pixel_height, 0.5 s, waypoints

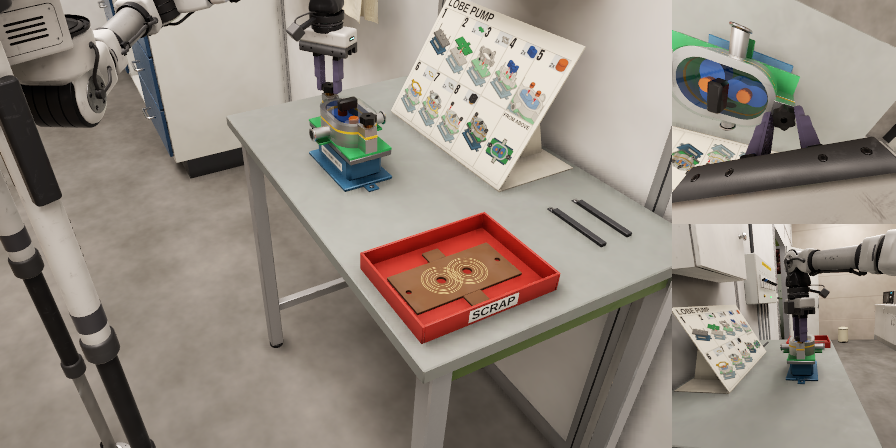R -28 482 1167, 0 100 0, -85 0 53, 30. Camera 633, -2 58 81, 100 3 0

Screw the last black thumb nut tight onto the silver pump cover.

R329085150500500500514
